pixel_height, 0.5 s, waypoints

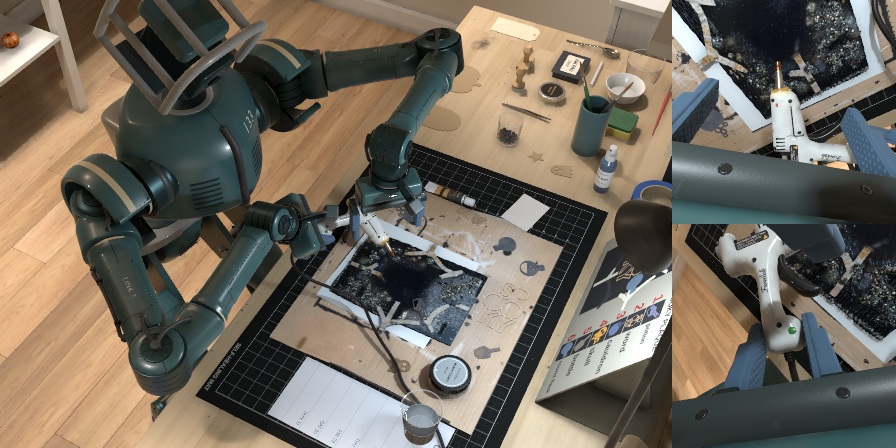R -29 1231 1094, 44 72 54, 38 40 -83, 32. L 89 1208 1082, 1 100 1, -96 1 -27, 110. Base. Camera 1345, 0 74 67, 100 0 0

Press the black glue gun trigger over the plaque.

R324245066500500500468 L381254047500500500500 B500500500
